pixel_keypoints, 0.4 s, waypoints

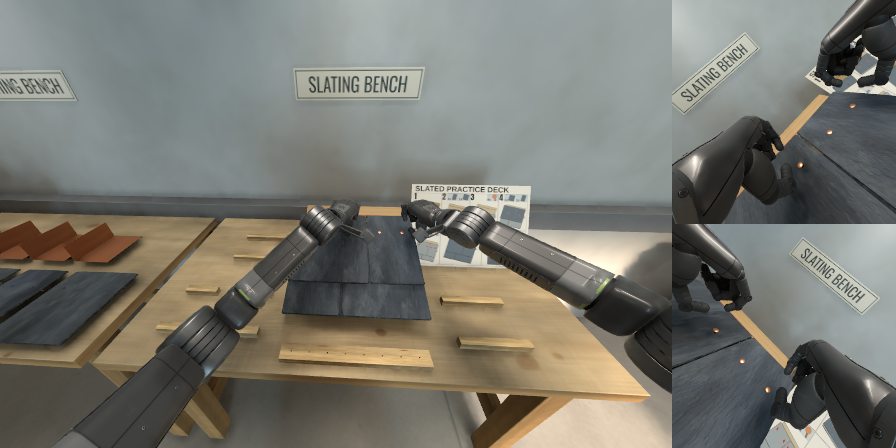R 219 5 691, -11 44 89, -30 -87 39, 11, tips 17 28 106, 18 65 108, 7 44 74, -10 40 66, -21 39 59. L 52 2 699, 16 43 89, -38 86 -34, 10, tips 17 -29 106, 17 -65 107, 6 -43 74, -10 -40 66, -21 -39 60. Base. Head 3 28. Camera 1365, -1 -84 -54

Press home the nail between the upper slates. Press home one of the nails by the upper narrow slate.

R590472488571505495569496489t500500500i499500500m500500500r500500500l500500500 L510471491515508489518490493t500500500i499500501m500500500r500500500l500500500 B500500500 E500501
